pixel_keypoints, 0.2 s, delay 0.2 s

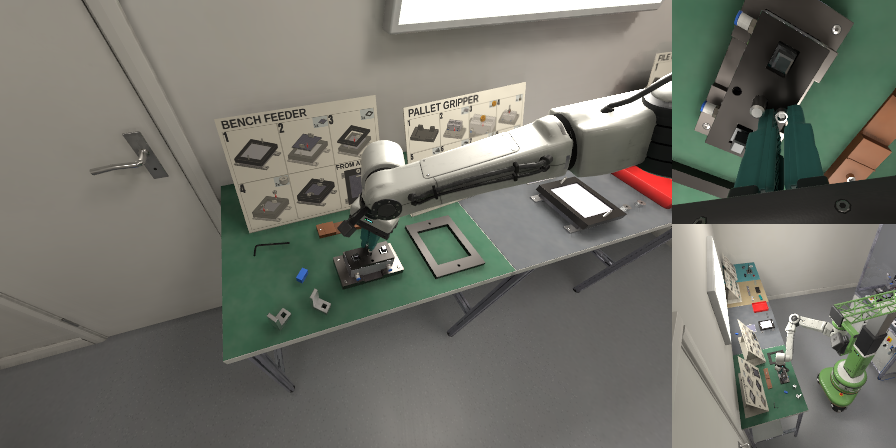R 81 46 610, 0 64 77, -82 -44 36, 9. Base. Head -22 50. Camera 571, 0 -64 -77

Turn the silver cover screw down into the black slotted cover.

R537475500540531498524520503 B500500500 E499499
